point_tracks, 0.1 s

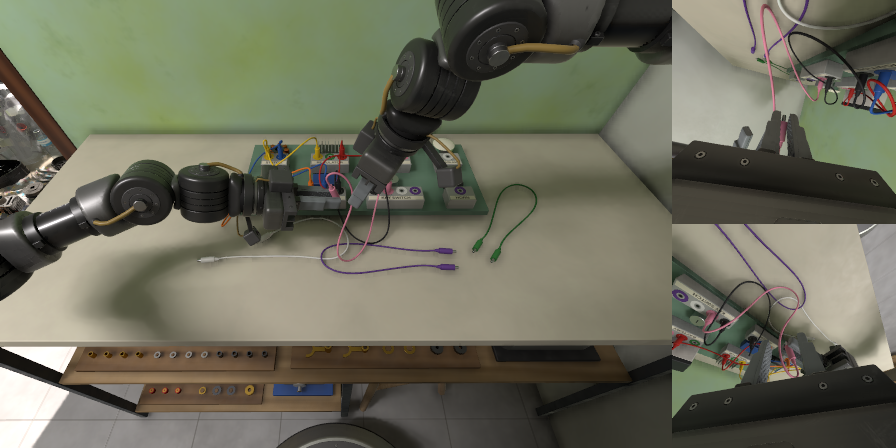R 43 -54 512, -30 48 83, -47 68 -56, 37. L -7 -45 557, 94 1 33, -21 -75 63, 11. Base. Camera 535, 0 -64 -77
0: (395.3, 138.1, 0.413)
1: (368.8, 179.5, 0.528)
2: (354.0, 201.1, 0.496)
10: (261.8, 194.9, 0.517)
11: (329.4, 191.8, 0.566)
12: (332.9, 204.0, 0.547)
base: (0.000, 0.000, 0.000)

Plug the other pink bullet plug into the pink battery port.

0: (386.7, 131.3, 0.416)
1: (363.1, 176.3, 0.529)
2: (352.8, 196.0, 0.501)
10: (262.0, 195.0, 0.517)
11: (330.2, 194.0, 0.563)
12: (332.4, 201.9, 0.550)
